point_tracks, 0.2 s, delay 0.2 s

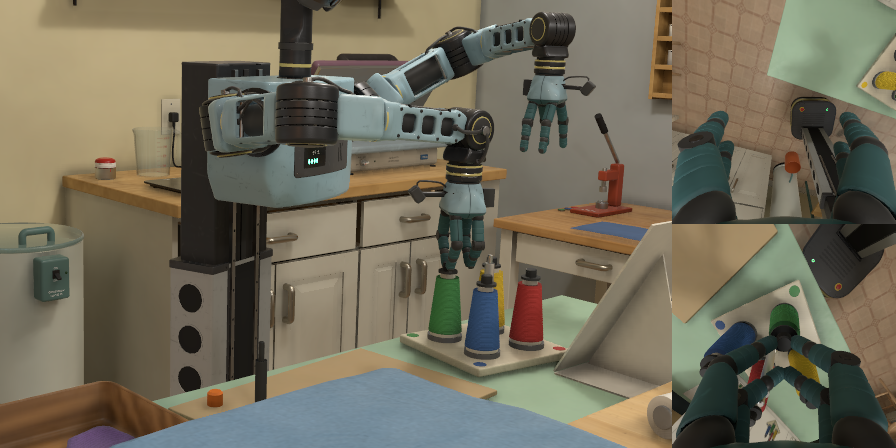R 205 61 1700, -3 98 18, -18 -19 97, 11, tips 19 -14 130, 19 14 131, -19 5 128, -19 -6 128. L 411 -159 2016, -3 98 19, -49 15 -86, 112, tips 19 66 131, 19 -66 131, -19 -66 131, -19 66 131. Base. Camera 524, 3 -98 -19
0: (462.1, 188.6, 1.678)
1: (460.9, 262.1, 1.685)
2: (455.3, 257.9, 1.715)
3: (0.019, -0.014, 0.130)
4: (0.019, 0.014, 0.131)
5: (-0.019, 0.005, 0.128)
6: (-0.019, -0.006, 0.128)
10: (547.6, 81.0, 1.994)
11: (532.3, 145.0, 1.960)
12: (553.4, 139.8, 2.073)
13: (0.019, 0.066, 0.131)
14: (0.019, -0.066, 0.131)
15: (-0.019, -0.066, 0.131)
16: (-0.019, 0.066, 0.131)
base: (0.000, 0.000, 0.000)

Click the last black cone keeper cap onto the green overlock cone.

0: (462.0, 186.7, 1.677)
1: (459.9, 259.5, 1.690)
2: (456.4, 256.8, 1.709)
3: (0.019, 0.003, 0.124)
4: (0.019, -0.012, 0.118)
5: (-0.019, -0.009, 0.120)
6: (-0.019, 0.009, 0.120)
10: (547.9, 80.9, 1.993)
11: (532.6, 145.0, 1.959)
12: (553.8, 139.7, 2.072)
